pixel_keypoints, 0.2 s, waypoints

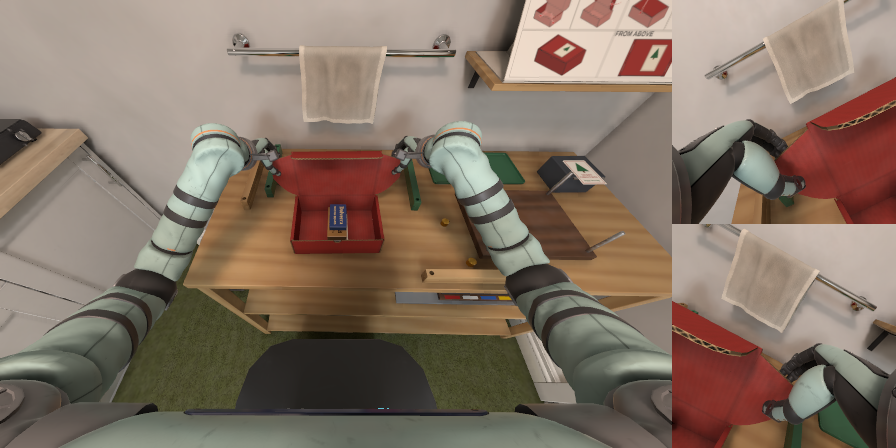R 155 -157 587, -31 36 88, 12 -90 42, 31, tips 13 17 104, 18 61 106, 3 61 106. L -153 -151 582, 31 36 88, 15 89 -42, 30, tips 13 -18 105, 18 -61 106, 3 -61 105. Base. Head 0 50. Camera 583, 0 -57 -82

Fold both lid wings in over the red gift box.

R588359497558423495558396501t500500500i500500500m500500500 L410362497441422500440403495t500500500i500500500m500500500 B500500500
